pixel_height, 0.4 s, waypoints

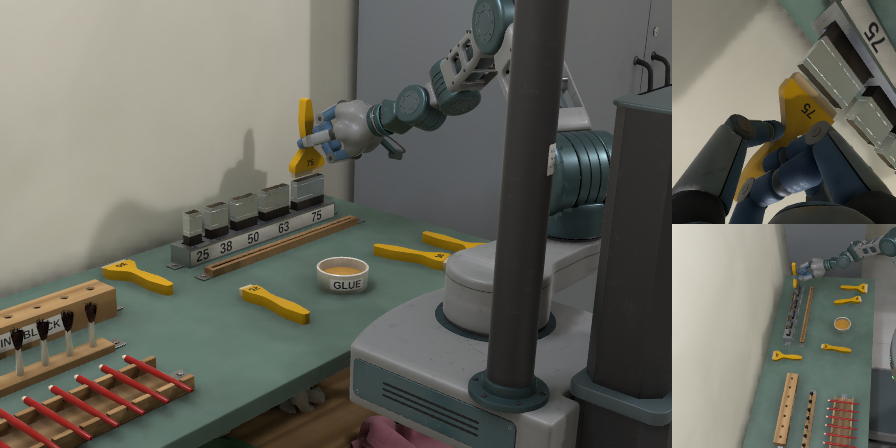R -37 449 1792, -74 38 56, -61 -2 -79, 10, tips 0 -13 158, -15 0 128, 0 16 161, 23 0 97. Base. Camera 615, 1 33 95, 100 -2 0

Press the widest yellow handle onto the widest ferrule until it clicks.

R313142163498494503490t500511494i497500497m500483492r501500502 B500500500
